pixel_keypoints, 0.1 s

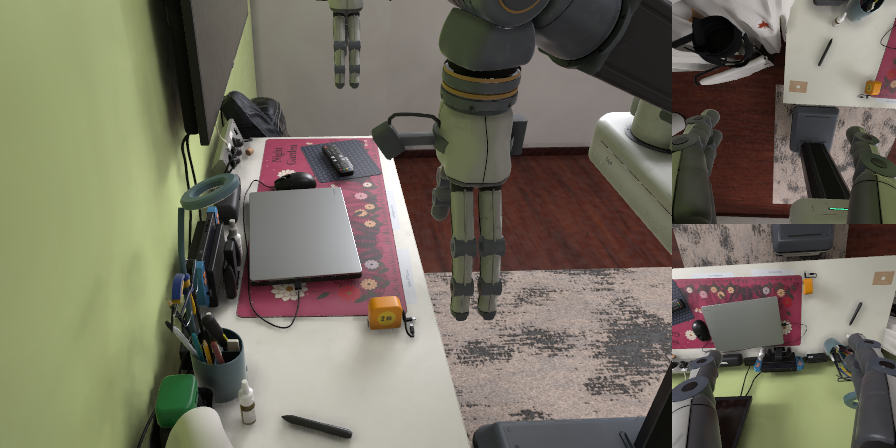R 14 -269 986, 0 83 56, 4 56 -83, 126, tips 0 -75 146, 12 74 147, -12 74 147. L 112 24 554, 0 83 56, -4 -56 83, 126, tips 0 75 145, 12 -74 147, -12 -74 147. Camera 820, 0 -83 -56

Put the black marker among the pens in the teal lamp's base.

R508148499 L635362499
